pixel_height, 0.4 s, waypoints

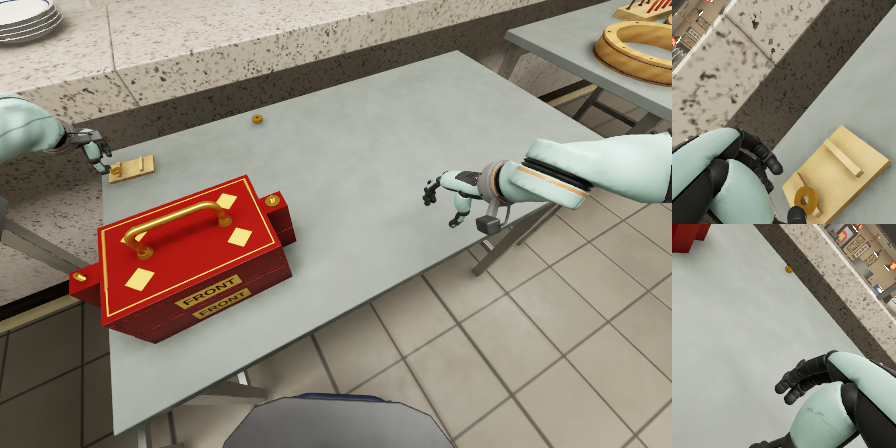R 195 406 301, 0 100 0, -50 0 87, 48, tips 13 9 105, 20 70 105, 5 69 105. L -526 433 461, 1 100 0, 39 0 -92, 22, tips 13 -16 91, 14 -63 92, 5 -37 62. Base. Camera 473, -1 83 56, 100 1 0

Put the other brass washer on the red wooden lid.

R441209067500500500501t500500500i499500500m500500500 L117170014500500501500t500500500m500500500 B500500500
